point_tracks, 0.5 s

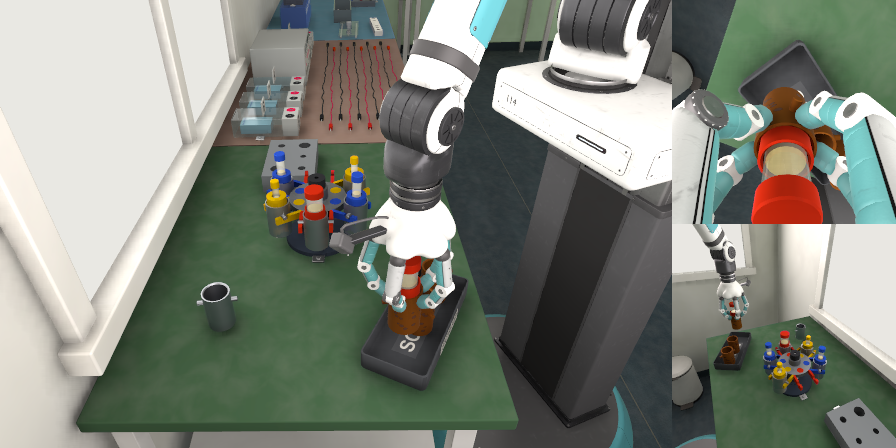R 97 89 656, 3 80 59, 46 -54 71, 38, tips 0 -28 145, 27 -9 146, 16 23 146, -15 20 145, -24 -8 146. Base. Camera 615, -3 -81 -59
0: (412.1, 216.7, 0.585)
1: (398.5, 302.3, 0.636)
2: (413.6, 275.3, 0.677)
3: (0.000, -0.028, 0.145)
4: (0.027, -0.009, 0.146)
5: (0.016, 0.023, 0.146)
6: (-0.015, 0.020, 0.145)
7: (-0.024, -0.008, 0.146)
base: (0.000, 0.000, 0.000)

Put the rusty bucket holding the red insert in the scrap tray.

0: (409.9, 236.9, 0.605)
1: (398.8, 314.8, 0.660)
2: (409.8, 294.6, 0.691)
3: (0.000, 0.000, 0.128)
4: (-0.010, 0.007, 0.119)
5: (-0.007, -0.011, 0.117)
6: (0.008, -0.010, 0.118)
7: (0.016, 0.001, 0.116)
